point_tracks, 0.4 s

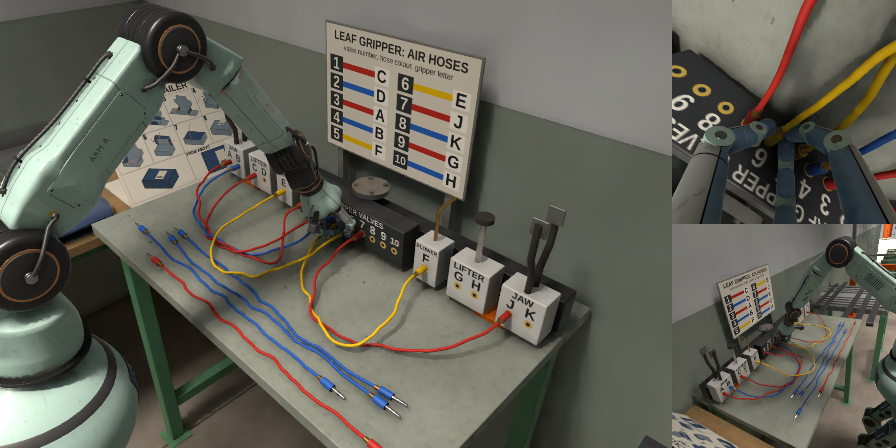R 13 15 1262, 43 63 65, -72 -19 66, 9, tips 0 -18 146, 7 6 144, -7 7 144. Base. Camera 752, 0 -84 -54
0: (317.2, 194.9, 1.184)
1: (345.5, 230.8, 1.252)
2: (336.2, 228.3, 1.271)
3: (0.000, -0.018, 0.146)
4: (0.007, 0.006, 0.144)
5: (-0.007, 0.007, 0.144)
base: (0.000, 0.000, 0.000)

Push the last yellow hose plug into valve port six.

0: (314.9, 195.7, 1.180)
1: (347.9, 232.9, 1.239)
2: (329.8, 227.9, 1.276)
3: (0.000, -0.024, 0.147)
4: (0.024, 0.013, 0.147)
5: (-0.024, 0.013, 0.148)
